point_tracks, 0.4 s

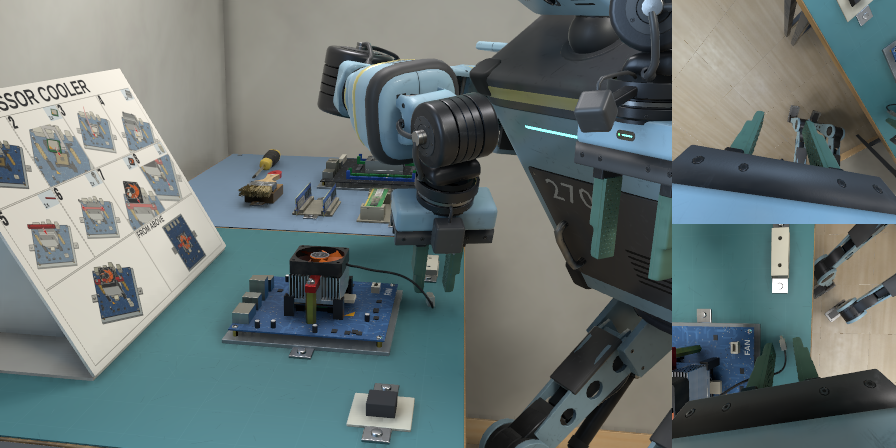R 118 68 900, -2 80 60, 100 -2 7, 25. L 259 26 651, 0 96 28, -46 -25 85, 54. Base. Camera 348, 1 -96 -28
0: (443.6, 198.2, 0.827)
1: (414.0, 279.6, 0.898)
2: (451.1, 278.6, 0.901)
10: (647.3, 116.2, 0.618)
11: (598.5, 241.8, 0.683)
12: (666.0, 265.7, 0.620)
base: (0.000, 0.000, 0.000)

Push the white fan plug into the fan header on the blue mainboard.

0: (443.1, 200.8, 0.828)
1: (413.9, 282.1, 0.899)
2: (450.9, 281.1, 0.902)
10: (647.2, 116.5, 0.618)
11: (598.5, 242.1, 0.683)
12: (666.0, 266.0, 0.620)
